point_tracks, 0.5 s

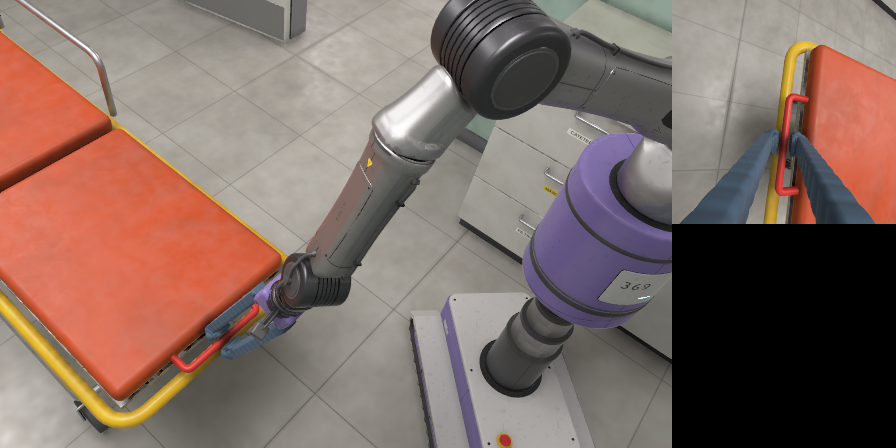R -234 242 1213, -49 38 78, -64 -77 -3, 23. Camera 1871, 9 -62 -78
0: (245.5, 323.6, 1.119)
1: (231.0, 345.0, 1.213)
2: (217.9, 329.6, 1.212)

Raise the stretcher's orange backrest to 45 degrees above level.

0: (244.2, 324.9, 1.125)
1: (228.7, 345.2, 1.219)
2: (217.2, 331.4, 1.218)
